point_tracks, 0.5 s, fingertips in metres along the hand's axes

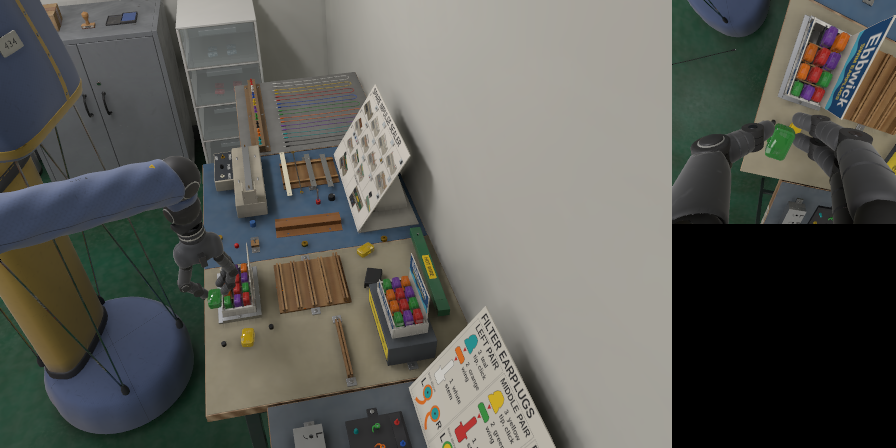R -299 156 1381, 10 73 68, 89 -37 26, 23, tips 0 -24 176, 15 20 177, -15 23 178. Base. Camera 1188, -3 -74 -67
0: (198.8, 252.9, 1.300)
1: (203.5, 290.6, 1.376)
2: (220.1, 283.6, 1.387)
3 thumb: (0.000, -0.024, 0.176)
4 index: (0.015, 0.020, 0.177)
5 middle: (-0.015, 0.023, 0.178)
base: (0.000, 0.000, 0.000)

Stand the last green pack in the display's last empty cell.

0: (179.5, 252.4, 1.332)
1: (205.5, 274.6, 1.428)
2: (214.0, 269.2, 1.425)
3 thumb: (0.000, -0.018, 0.175)
4 index: (0.015, 0.018, 0.177)
5 middle: (-0.015, 0.015, 0.176)
base: (0.000, 0.000, 0.001)
